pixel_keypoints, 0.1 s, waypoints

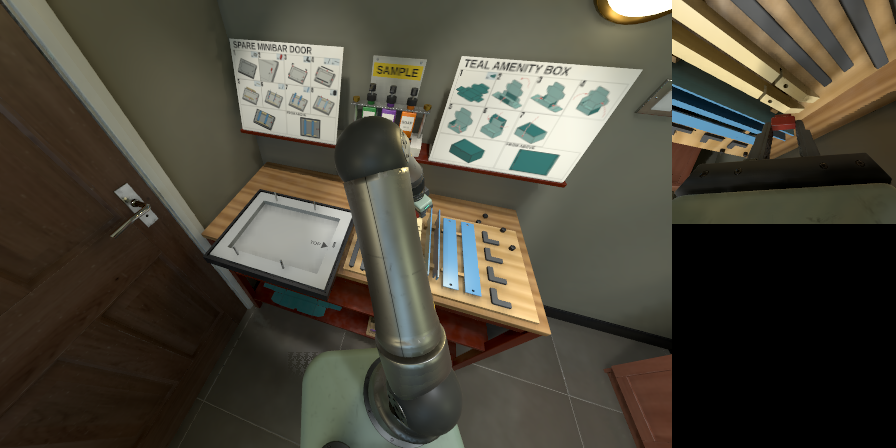R 299 -47 811, 42 40 81, -47 -67 58, 32. Base. Camera 697, 0 -66 -75

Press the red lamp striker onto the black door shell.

R556455495567486498564480477 B500500500
